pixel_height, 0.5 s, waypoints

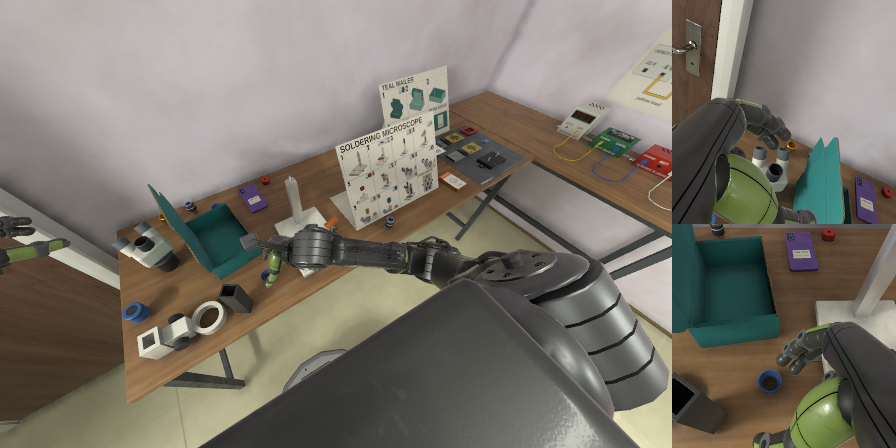R -168 518 250, -47 85 -26, -22 18 96, 65, tips 15 7 125, 24 87 125, 6 87 126, -10 41 65, -22 40 59. L -448 279 188, 30 57 76, 93 0 -37, 68, tips 15 -5 125, 24 -88 126, 6 -88 125, -10 -40 65, -21 -39 59. Base. Head -29 53. Camera 665, 0 80 60, 100 0 0

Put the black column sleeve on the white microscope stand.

R238288151515533541501t501499500i500500500m500500500r500500500l501500499 L035235387500500500500t500500500i500499500m500499500r500500500l501500499 B500500500
